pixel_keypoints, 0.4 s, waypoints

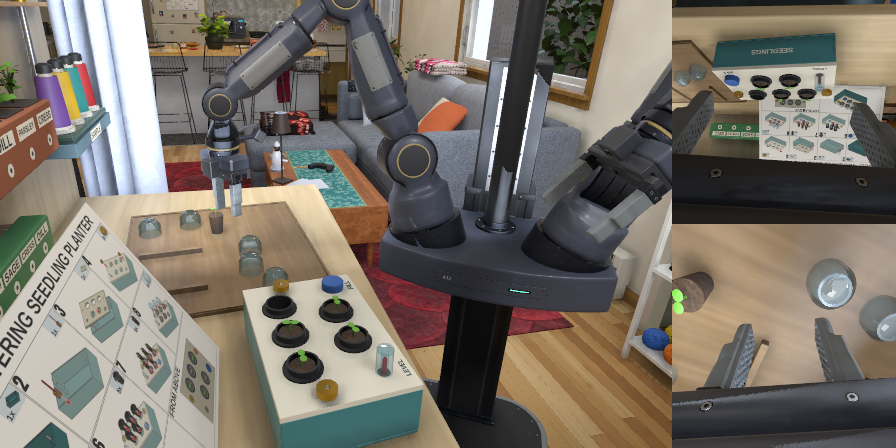R -233 -37 1039, -2 91 41, 73 29 -62, 48. L 315 -16 636, -69 68 25, 8 41 -91, 110. Base. Camera 1364, 2 -91 -41

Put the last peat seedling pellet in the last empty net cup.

R373384573370453570385465570 L811383500 B500500500
